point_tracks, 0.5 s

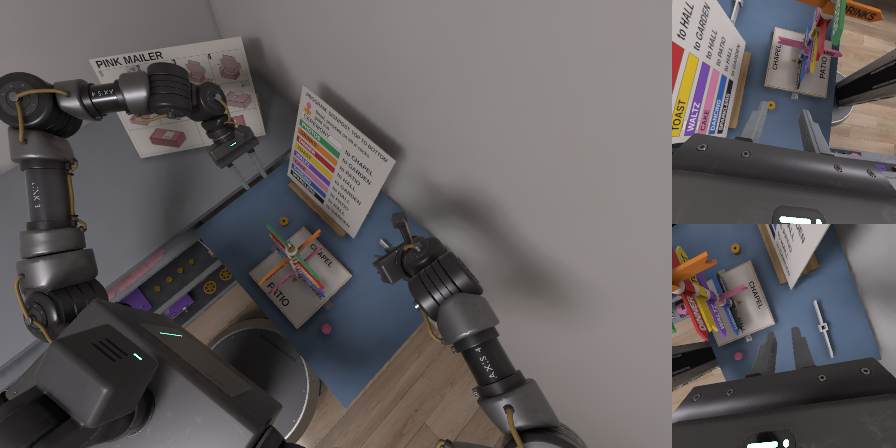R 112 74 748, -26 2 97, 83 -51 23, 22. L -210 -117 821, 37 71 59, -74 61 -27, 44. Base. Camera 961, 2 -38 -92
0: (407.5, 259.3, 0.632)
1: (375.9, 259.6, 0.743)
2: (390.1, 249.9, 0.753)
10: (226.0, 136.6, 0.750)
11: (242.6, 184.7, 0.812)
12: (262.9, 170.4, 0.829)
base: (0.000, 0.000, 0.000)

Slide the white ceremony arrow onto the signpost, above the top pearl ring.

0: (408.1, 260.1, 0.631)
1: (376.3, 260.2, 0.742)
2: (390.5, 250.6, 0.752)
10: (226.7, 136.4, 0.748)
11: (243.1, 184.6, 0.811)
12: (263.4, 170.3, 0.829)
base: (-0.028, -0.002, 0.168)
